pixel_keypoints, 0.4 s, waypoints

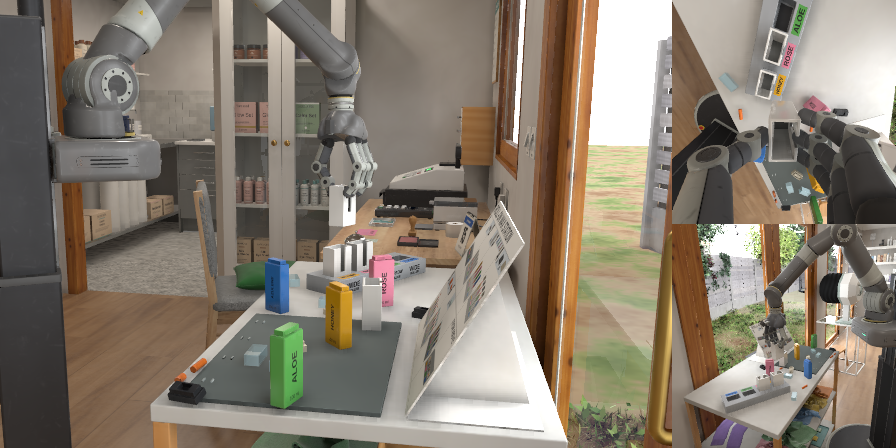R 16 -85 1534, 3 100 8, 88 2 -47, 28, tips 0 -30 175, 30 26 178, 0 21 178, -30 26 178. Base. Camera 438, 1 -99 -17

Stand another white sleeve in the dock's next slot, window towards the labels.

R532350578527422573538422576t500522492i500487496m500490497r500487496 B500500500
